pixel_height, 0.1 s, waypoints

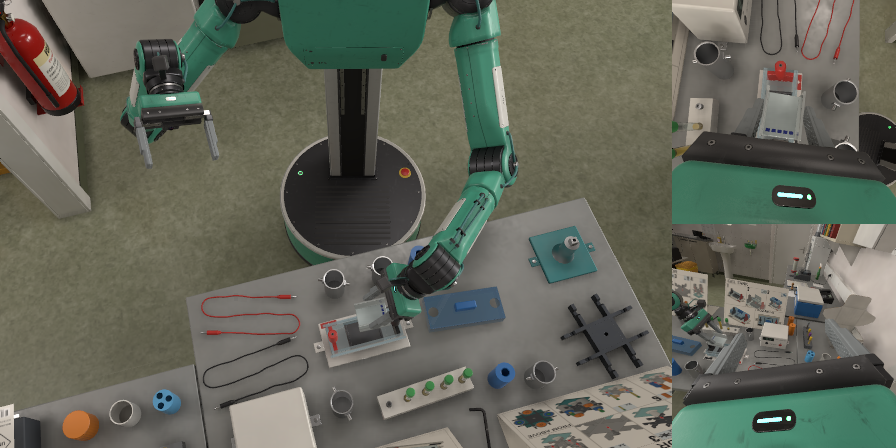R -303 888 572, 28 21 -94, -89 -32 -34, 110. L 53 1214 377, -58 80 -17, -19 8 98, 55. Camera 1361, -2 90 44, 100 2 0

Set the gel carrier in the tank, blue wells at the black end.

R182155474500500500500 L364318117499499500498
